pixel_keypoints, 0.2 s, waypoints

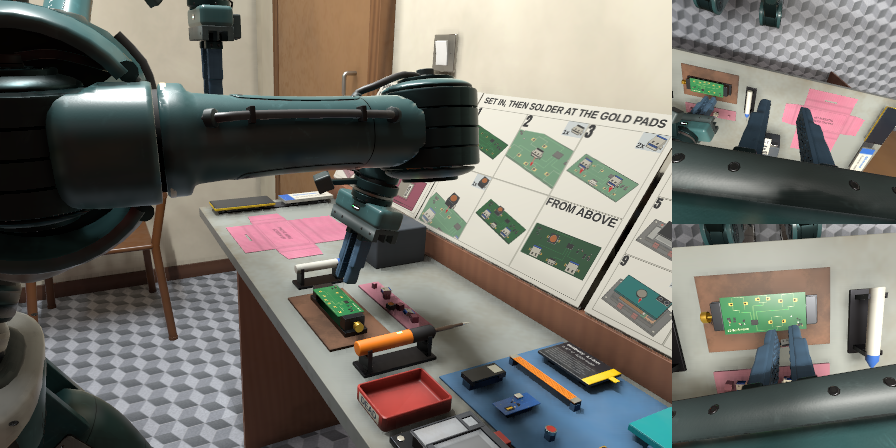R 18 76 803, -29 93 23, -55 -36 76, 12. L -195 -214 818, -2 95 32, -42 -30 86, 29. Base. Camera 388, 2 -95 -32

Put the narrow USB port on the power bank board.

R541476505506583481498572479 L373177501374297500381300500 B500500500
